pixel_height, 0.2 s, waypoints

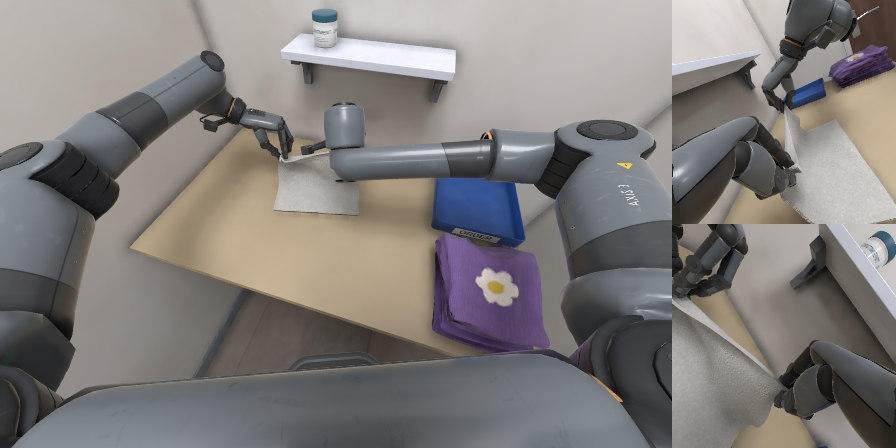R 42 403 524, 24 95 21, -4 -21 98, 0, tips 15 39 124, 24 51 125, 6 53 126, -13 48 121. L -151 416 538, 27 96 -9, -95 25 -19, 0, tips 17 -34 124, 24 -51 125, 6 -51 124, -13 -48 121. Base. Head -4 55. Camera 537, 0 82 57, 100 0 0

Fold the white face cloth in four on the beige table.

R350158120503501500500t508541477i498474486m500484491r499501500 L283157111503503502499t505458478i498526486m500510495r500500500 B500500500
